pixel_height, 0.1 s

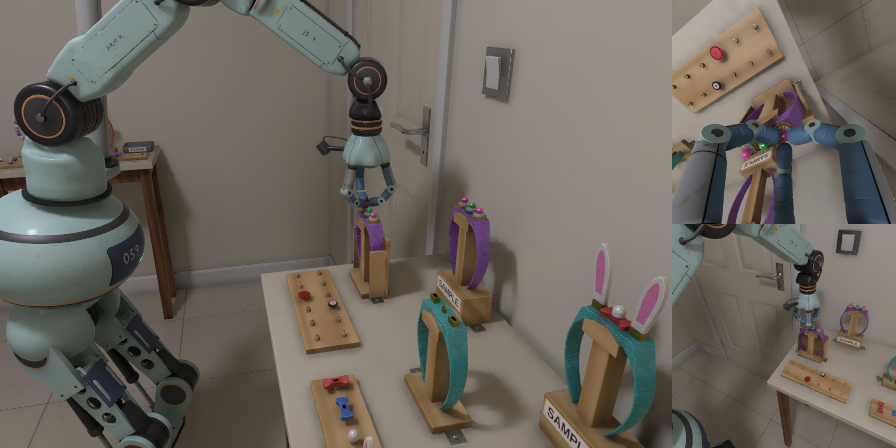R 59 354 944, 1 100 0, 73 -1 68, 10, tips 0 -13 132, 11 6 132, -11 7 132. Base. Camera 526, 0 39 92, 100 1 0

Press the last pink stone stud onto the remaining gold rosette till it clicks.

R364196190500500499536t500480503i521512507m479512506 B500500500
